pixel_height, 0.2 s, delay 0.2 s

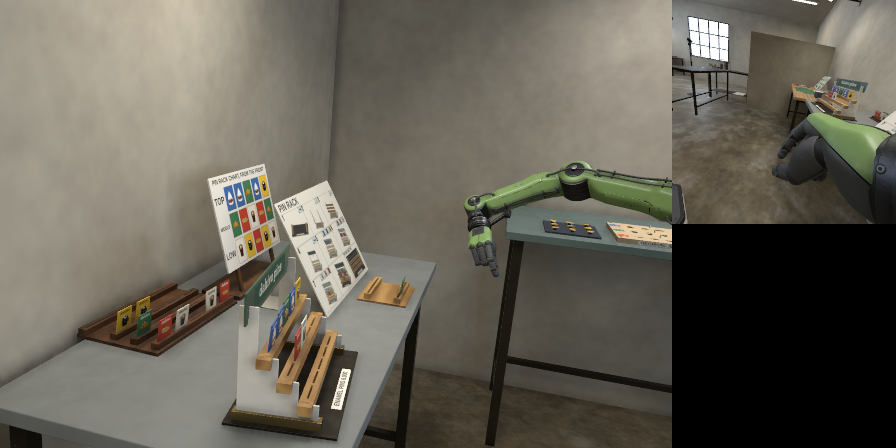R 463 471 1527, 28 87 -40, -45 -25 -86, 0, tips 20 41 124, 21 67 126, 5 35 76, -9 33 67. Base. Camera 552, 2 23 97, 100 -7 0

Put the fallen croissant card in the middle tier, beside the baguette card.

R472272075496526524500t500500500m500499501r500499499 B500500500
